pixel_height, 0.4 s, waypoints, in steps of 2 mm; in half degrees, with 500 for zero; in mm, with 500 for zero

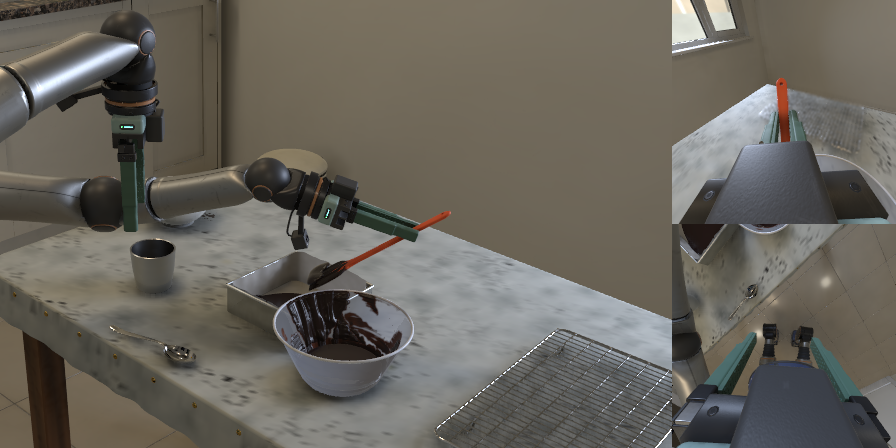R -240 548 1199, 0 100 0, 7 0 -100, 80. L 143 636 1354, 96 28 -10, -10 0 -99, 14. Camera 1628, 2 42 91, 100 -5 0

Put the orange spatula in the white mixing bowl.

R134207540 L428260487500499492486
